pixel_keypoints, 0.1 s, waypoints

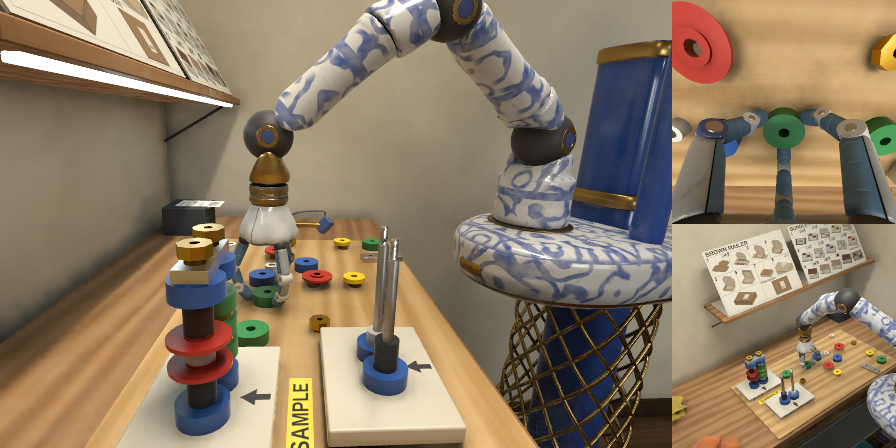R -110 111 656, -4 97 25, -43 21 -88, 45, tips 0 -29 147, 26 15 147, -29 17 147. Base. Camera 300, 4 -97 -25

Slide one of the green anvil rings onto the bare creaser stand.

R434494500442592489424607512t500516493i480488490m522488490 B500499500
